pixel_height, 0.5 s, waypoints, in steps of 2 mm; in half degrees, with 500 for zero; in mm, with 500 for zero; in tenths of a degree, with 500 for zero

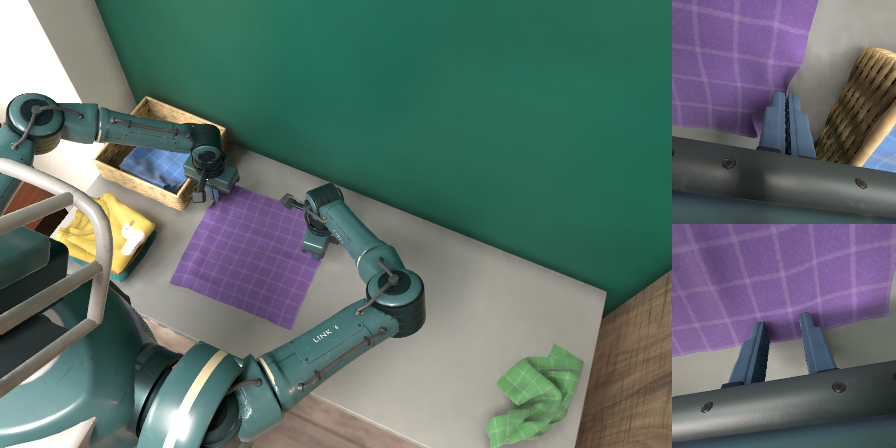R 13 1117 551, -3 100 1, 31 0 95, 30. L -229 1106 679, -5 100 3, -92 -5 38, 2. Base. Camera 1911, 4 88 48, 100 -5 0

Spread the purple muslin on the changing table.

R321249396500500499500 L215194400502500506511 B500500500
